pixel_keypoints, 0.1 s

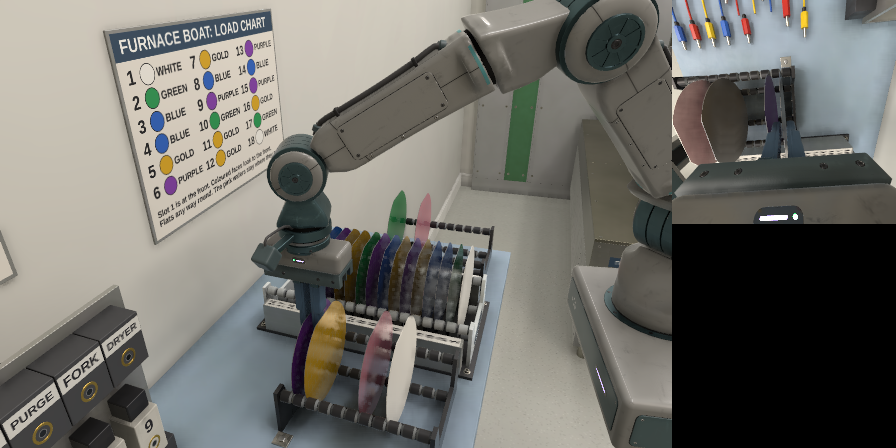R -34 132 698, 5 90 44, -92 -13 37, 8. Base. Camera 572, -5 -90 -44

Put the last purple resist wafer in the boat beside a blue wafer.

R469527500481640502469636498 B500500500
